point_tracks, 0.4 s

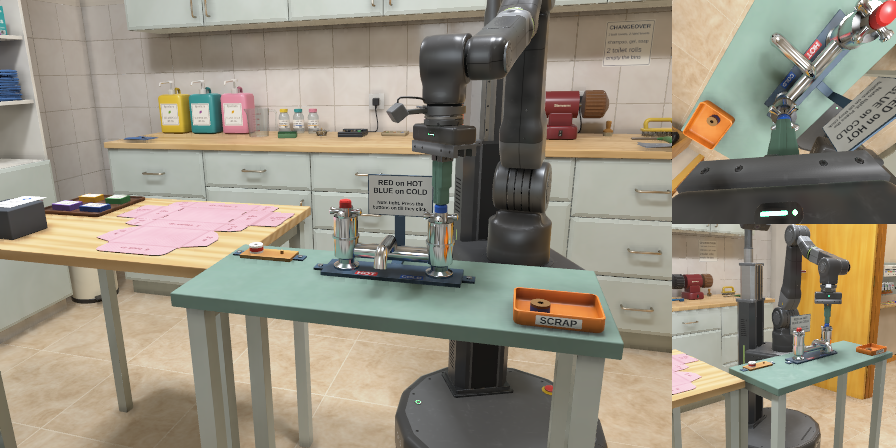R 179 -46 910, 2 97 26, -46 -22 86, 0. Camera 1175, -3 -96 -27
0: (442.5, 124.1, 0.879)
1: (444.1, 196.9, 0.901)
2: (436.7, 194.8, 0.919)

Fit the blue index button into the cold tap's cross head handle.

0: (441.8, 123.0, 0.877)
1: (443.8, 195.7, 0.901)
2: (436.4, 193.6, 0.918)
